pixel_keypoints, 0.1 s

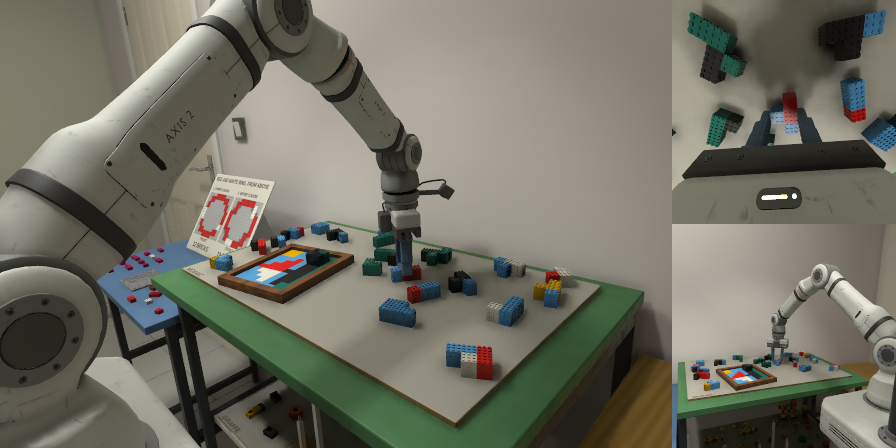R 137 82 857, 9 96 28, 6 27 -96, 37. Base. Camera 363, -8 -96 -27

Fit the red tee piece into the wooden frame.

R563455494563537489568548500
